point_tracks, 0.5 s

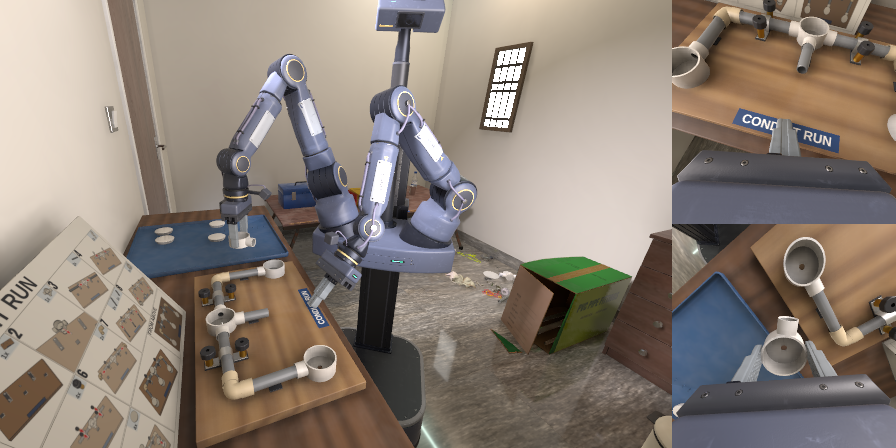R -284 42 890, -4 93 36, -9 36 -93, 60. L -52 188 731, -60 79 -11, -57 -33 75, 0. Base. Camera 478, 4 -93 -36
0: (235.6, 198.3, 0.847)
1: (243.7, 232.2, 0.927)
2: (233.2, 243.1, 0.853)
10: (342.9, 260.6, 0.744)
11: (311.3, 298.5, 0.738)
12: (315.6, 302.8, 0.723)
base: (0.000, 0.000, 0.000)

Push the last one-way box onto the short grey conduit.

0: (243.2, 202.5, 0.809)
1: (241.7, 238.8, 0.878)
2: (250.6, 247.9, 0.826)
10: (344.3, 265.3, 0.751)
11: (315.0, 304.0, 0.750)
12: (319.4, 308.4, 0.734)
